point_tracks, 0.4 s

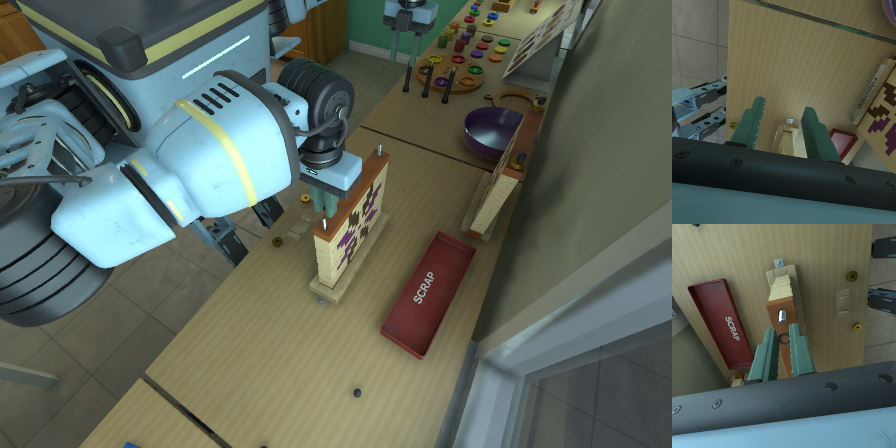R -18 -30 531, 3 57 82, -86 -41 31, 14. L 171 -423 778, 2 59 81, 86 41 -31, 42. Base. Camera 733, -2 -58 -81
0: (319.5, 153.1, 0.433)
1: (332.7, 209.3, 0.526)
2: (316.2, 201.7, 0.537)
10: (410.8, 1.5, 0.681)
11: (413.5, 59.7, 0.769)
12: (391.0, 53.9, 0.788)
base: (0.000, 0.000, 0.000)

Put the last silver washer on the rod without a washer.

0: (317.7, 155.2, 0.431)
1: (327.7, 209.7, 0.526)
2: (317.9, 205.1, 0.532)
10: (410.9, 1.6, 0.681)
11: (413.6, 59.8, 0.769)
12: (391.0, 54.0, 0.788)
